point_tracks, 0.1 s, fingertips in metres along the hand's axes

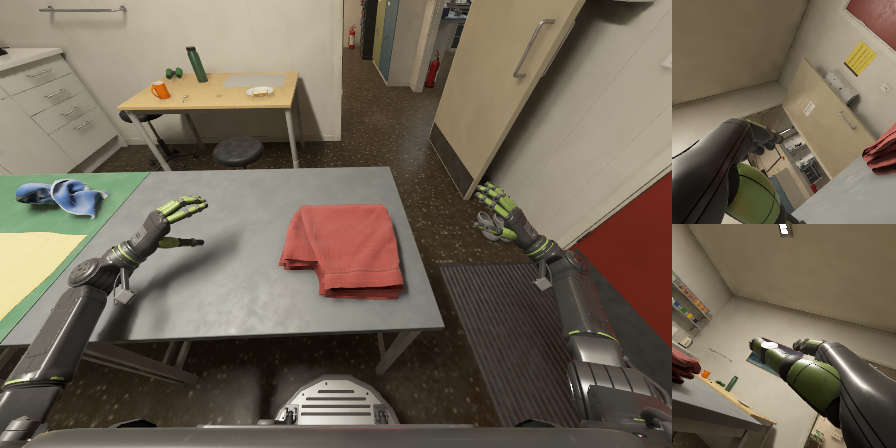R 390 -13 628, -66 -20 72, -29 -82 -49, 44, tips 76 75 93, 24 130 111, 4 139 114, -17 139 103, -39 122 87. L -350 1 579, 62 -17 77, -32 83 45, 96, tips 15 12 123, 21 -106 124, 4 -107 126, -13 -107 121, -28 -101 104. Base. Head 0 48. Camera 1328, 0 -67 -74
0: (528.9, 227.8, 0.542)
1: (473.7, 227.7, 0.644)
2: (474.2, 208.6, 0.613)
3 thumb: (0.076, 0.075, 0.093)
4 index: (0.024, 0.130, 0.111)
5 middle: (0.004, 0.139, 0.114)
6 ring: (-0.017, 0.139, 0.103)
7 little: (-0.039, 0.122, 0.087)
10: (139.8, 233.0, 0.487)
11: (198.3, 241.3, 0.605)
12: (200.7, 203.8, 0.553)
13 thumb: (0.015, 0.012, 0.123)
14 index: (0.021, -0.106, 0.124)
15 middle: (0.004, -0.107, 0.126)
16 ring: (-0.013, -0.107, 0.121)
17 little: (-0.028, -0.101, 0.104)
base: (0.000, 0.000, 0.000)
head: (0.000, 0.836)

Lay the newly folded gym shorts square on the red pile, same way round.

0: (528.9, 227.8, 0.542)
1: (473.5, 234.8, 0.657)
2: (474.4, 200.4, 0.600)
3 thumb: (0.017, -0.011, 0.123)
4 index: (0.021, 0.112, 0.121)
5 middle: (0.004, 0.107, 0.125)
6 ring: (-0.013, 0.107, 0.121)
7 little: (-0.029, 0.107, 0.101)
15 middle: (0.004, -0.106, 0.126)
17 little: (-0.028, -0.104, 0.102)
